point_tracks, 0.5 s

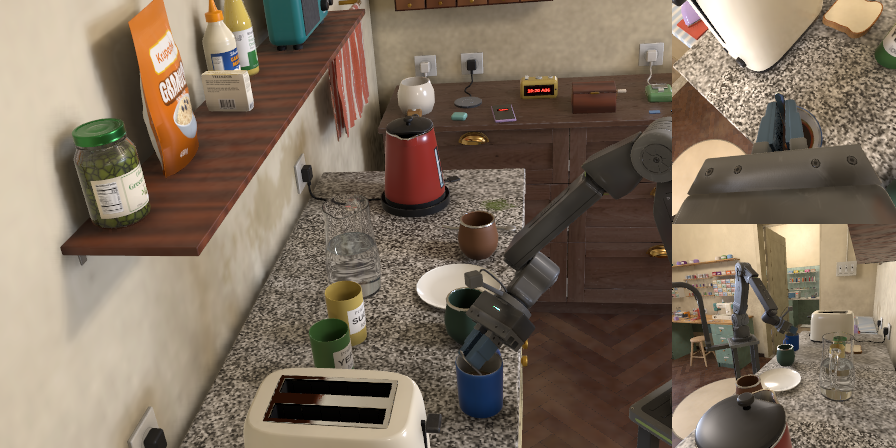R 229 222 1355, -64 76 -11, -54 -34 77, 8. Camera 972, -12 -88 -47
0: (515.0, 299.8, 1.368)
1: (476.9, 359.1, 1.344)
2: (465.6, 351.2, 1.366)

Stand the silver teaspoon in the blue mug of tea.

0: (515.5, 301.6, 1.371)
1: (475.9, 359.6, 1.350)
2: (467.9, 354.0, 1.366)
